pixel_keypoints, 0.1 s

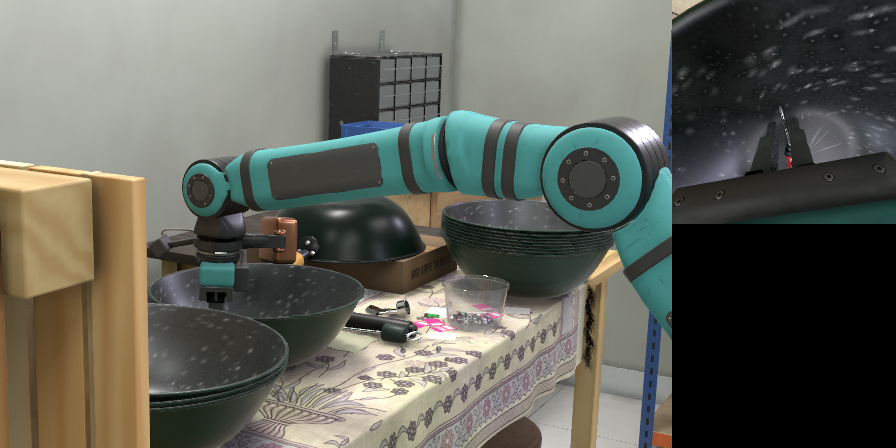R -174 167 1514, -5 98 19, -9 -19 98, 14. Camera 492, 2 -98 -20

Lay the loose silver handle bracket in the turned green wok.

R387505496384632496384622496
